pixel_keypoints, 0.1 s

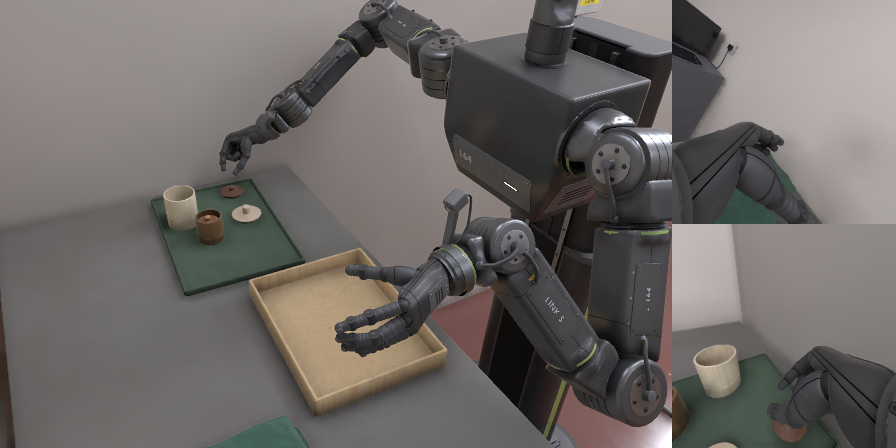R -245 -128 1348, -32 95 3, -88 -31 35, 11, tips 12 23 105, 13 55 106, 5 37 62, -8 34 55, -18 32 50. L 15 87 678, -98 7 20, 12 -61 79, 81, tips 13 10 103, 18 -89 104, 3 -89 105, -11 -90 102, -24 -88 86. Base. Camera 758, 1 -82 -57

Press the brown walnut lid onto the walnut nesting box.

R414349527403423527393417528t500500500i500500500m499500500r500500500l501500499 L616602500516567500507659500 B500500500
